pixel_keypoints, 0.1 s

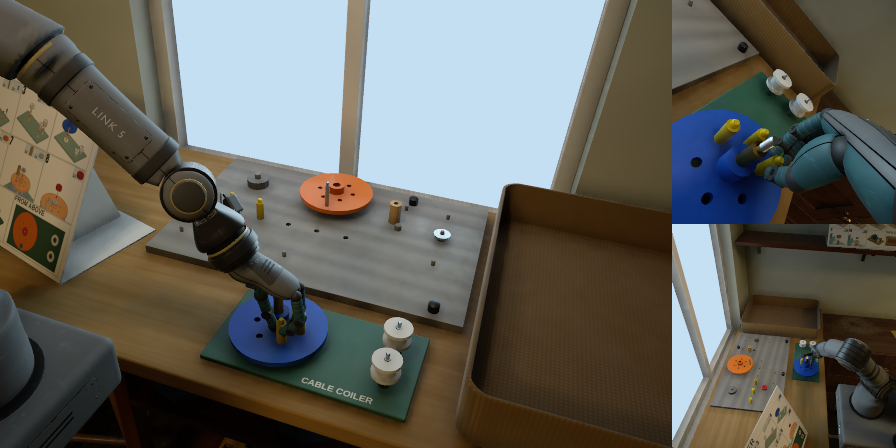R -75 132 771, -3 81 58, 94 23 -26, 7, tips 13 29 105, 20 51 105, 5 48 105. Base. Camera 613, 4 -82 -56

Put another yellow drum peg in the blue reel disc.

R441545503436647502450652504t500504499i500496499m500499500
